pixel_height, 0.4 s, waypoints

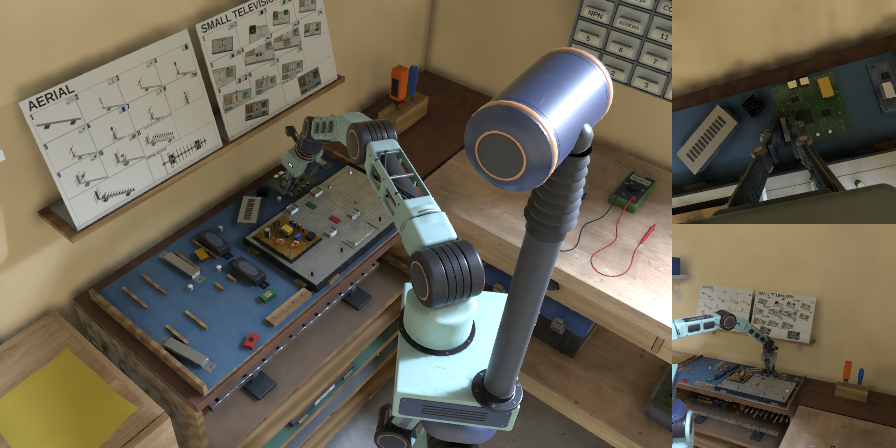R -126 1260 1535, -33 90 28, 65 0 76, 16. Base. Camera 1299, 1 68 74, 100 -1 0

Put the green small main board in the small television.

R286186037500500500484 B500500500
